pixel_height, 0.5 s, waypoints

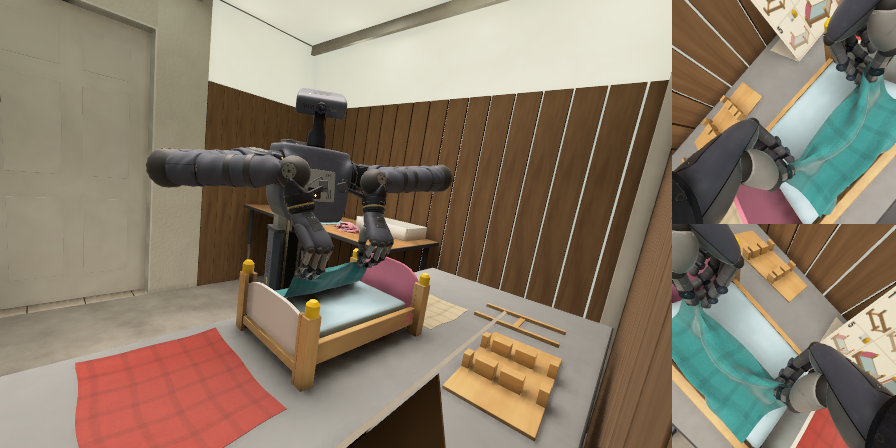R -37 223 663, -20 96 21, 81 28 -51, 0, tips 15 40 124, 20 54 126, 4 54 125, -12 49 122, -28 51 109. L 99 222 787, -20 96 22, -43 -28 86, 0, tips 15 -36 125, 21 -51 126, 4 -49 127, -13 -47 122, -28 -49 109. Base. Camera 390, 2 16 99, 99 -13 0

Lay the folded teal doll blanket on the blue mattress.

R313285143517500515500t502517493i500490496m500496498r500501500l500500500 L368274143517500515500t502480493i499510496m501507496r500499500l500499500 B500500500
